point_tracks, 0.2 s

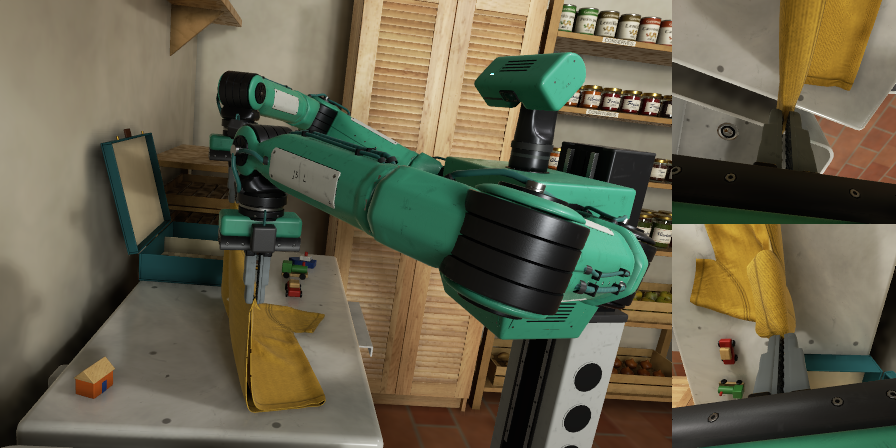R -205 -56 1001, -11 97 24, -95 -4 -30, 2. L -119 102 721, -11 96 24, 95 4 30, 5. Base. Camera 473, 11 -97 -24
0: (238.0, 136.0, 0.972)
1: (239.9, 195.8, 1.004)
2: (228.6, 195.2, 0.997)
10: (260.1, 213.2, 0.692)
11: (262.0, 292.7, 0.724)
12: (245.1, 292.8, 0.717)
base: (0.000, 0.000, 0.000)

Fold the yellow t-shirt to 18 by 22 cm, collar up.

0: (228.4, 143.7, 0.971)
1: (229.7, 203.3, 1.002)
2: (219.6, 202.8, 0.996)
10: (246.3, 224.2, 0.691)
11: (249.0, 303.4, 0.723)
12: (231.0, 303.5, 0.715)
